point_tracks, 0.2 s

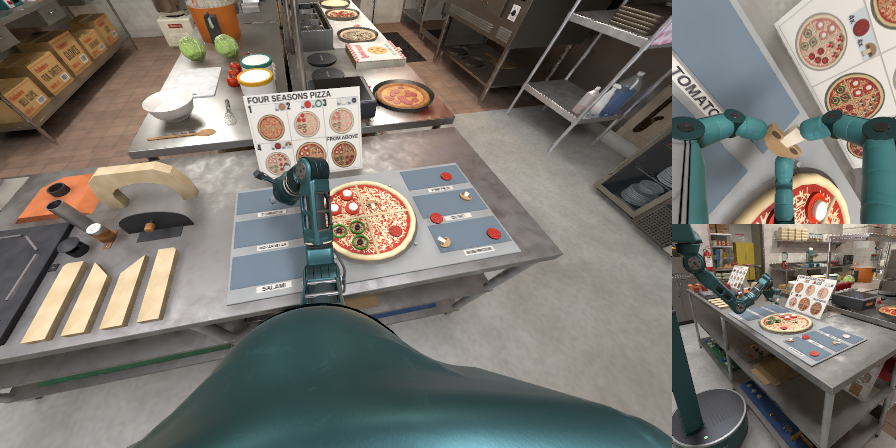R -154 -120 755, -18 -16 97, 80 -60 5, 36, tips 0 -27 136, 22 13 136, -23 13 136. Base. Head -10 55. Camera 650, 0 -57 -82
0: (288.5, 187.6, 0.639)
1: (282.6, 192.2, 0.754)
2: (295.9, 182.5, 0.757)
3: (0.000, -0.027, 0.136)
4: (0.022, 0.013, 0.136)
5: (-0.023, 0.013, 0.136)
base: (0.000, 0.000, 0.000)
head: (-0.183, 0.959)

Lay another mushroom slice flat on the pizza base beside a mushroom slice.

0: (297.5, 191.2, 0.641)
1: (293.9, 190.7, 0.757)
2: (301.4, 181.2, 0.752)
3: (0.000, -0.025, 0.135)
4: (0.018, 0.011, 0.135)
5: (-0.018, 0.010, 0.134)
head: (-0.181, 0.959)
